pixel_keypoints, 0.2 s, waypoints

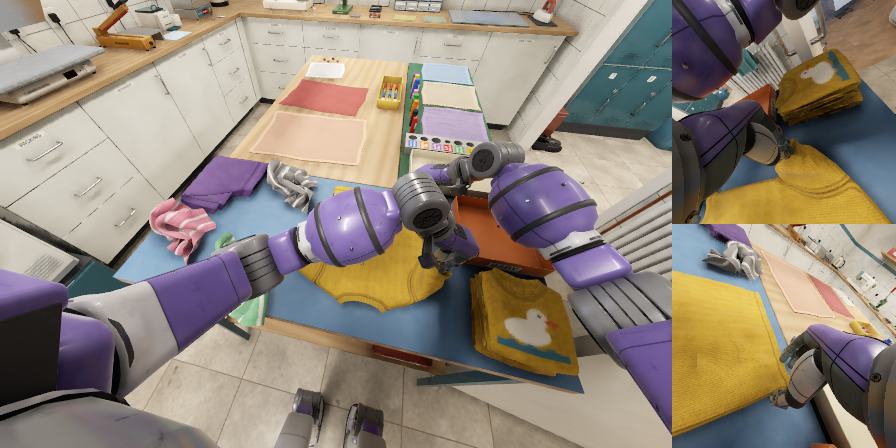R 231 -68 628, 0 59 80, -57 -66 49, 48, tips 14 15 124, 22 78 126, 3 78 126, -13 78 122. L 229 91 485, 0 60 80, -100 4 -3, 0, tips 13 -46 123, 22 -47 124, 6 -53 127, -12 -47 122. Base. Camera 501, 0 -60 -80

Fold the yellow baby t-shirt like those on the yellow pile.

R596413501588475502575454500t501501500i500500500m500501501r500501500 L630514498599561498608561498t507464478i496521488m499515491r500500500 B500500500
